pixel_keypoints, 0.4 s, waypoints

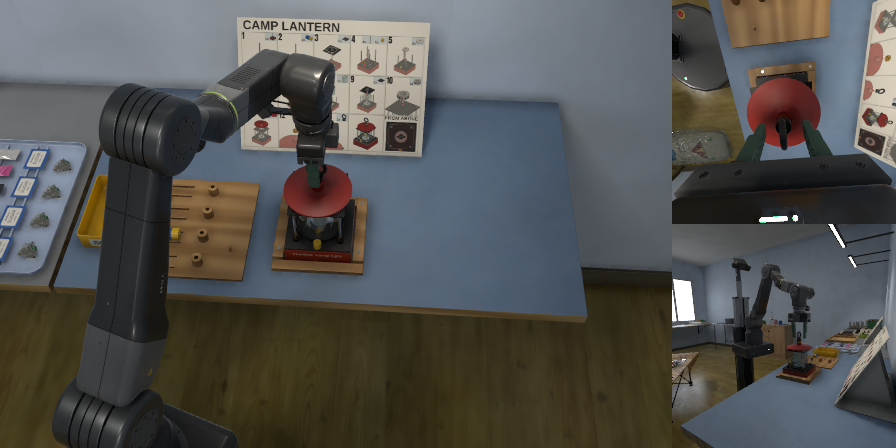R -38 -104 1422, 2 61 80, 10 -79 60, 52. Camera 2067, -3 -60 -80

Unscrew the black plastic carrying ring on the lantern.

R476350500479423511480411489
